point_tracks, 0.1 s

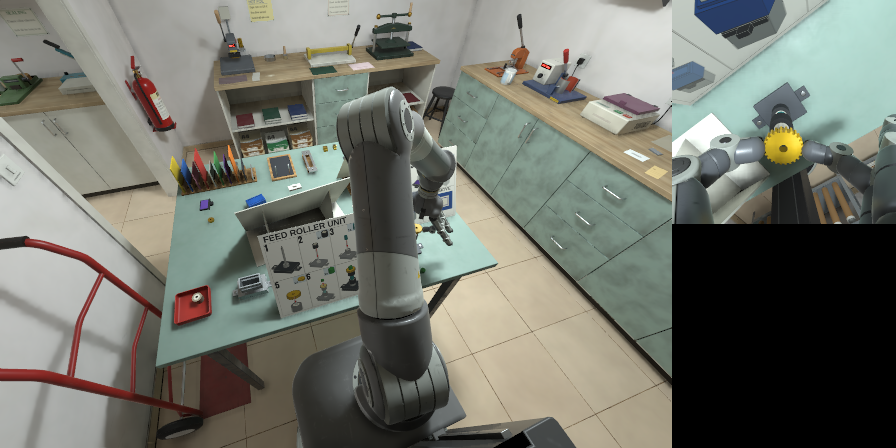R 292 18 943, 4 65 76, 94 24 -25, 37, tips 0 -31 158, 30 112 168, 0 28 160, -30 115 165. Base. Head -20 50. Camera 865, 0 -64 -77
0: (422.7, 204.4, 0.852)
1: (407.6, 226.0, 0.950)
2: (423.5, 229.8, 0.936)
3: (0.000, -0.031, 0.158)
4: (0.030, 0.112, 0.168)
5: (0.000, 0.028, 0.160)
6: (-0.030, 0.115, 0.165)
base: (0.000, 0.000, 0.000)
head: (-0.349, 0.871)

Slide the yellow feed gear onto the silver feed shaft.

0: (422.2, 205.1, 0.856)
1: (409.2, 226.9, 0.952)
2: (420.8, 229.7, 0.942)
3: (0.000, -0.030, 0.157)
4: (0.030, 0.115, 0.165)
5: (0.000, 0.025, 0.159)
head: (-0.348, 0.872)
